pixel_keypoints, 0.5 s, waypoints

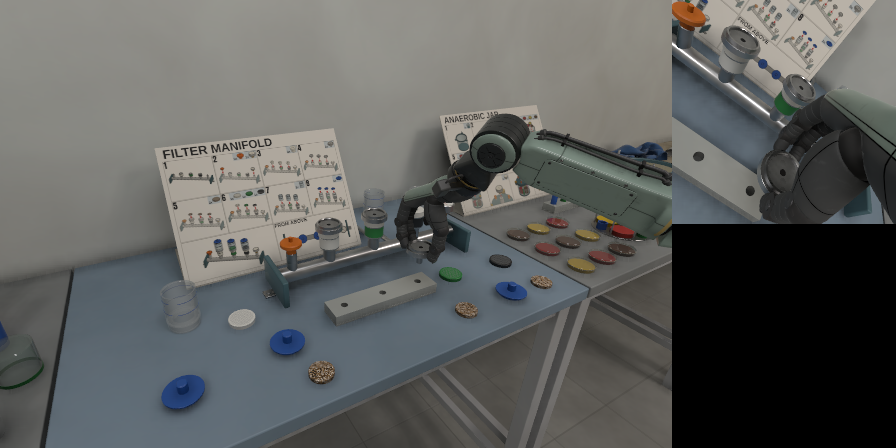R 167 44 767, 0 90 43, -49 -38 79, 49, tips 20 22 148, 31 89 150, 8 90 150, -13 50 71. Camera 473, 0 -90 -43

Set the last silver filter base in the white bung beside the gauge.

R587374555592465562572454541t502526494i498485497m500486496r500501498
